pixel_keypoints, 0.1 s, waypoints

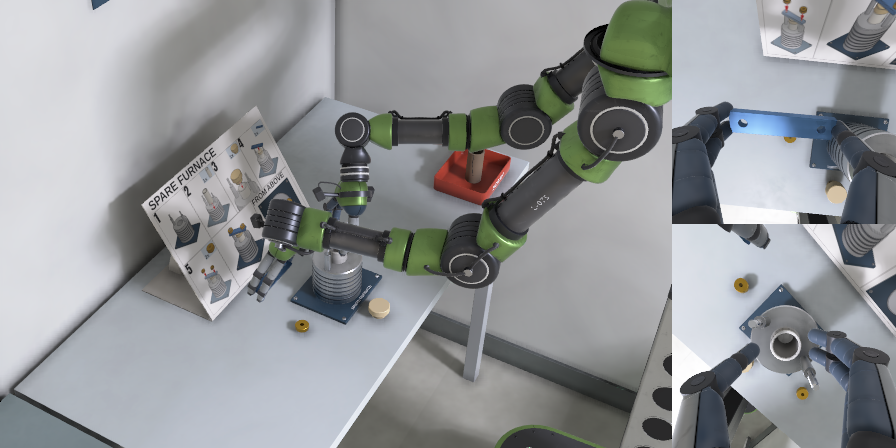R 3 31 2016, -26 79 56, -36 -62 70, 53, tips 0 -36 145, 12 34 146, -12 35 146. L -127 102 1934, -31 64 71, 48 -54 69, 106, tips 0 60 146, 12 -63 147, -12 -63 147. Base. Camera 1484, 1 -76 -65

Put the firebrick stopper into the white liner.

R524433481516521480501486483t500499500i500502500m500502500 L452517500451550497423596503t500473501i500522502m500522502 B501500500
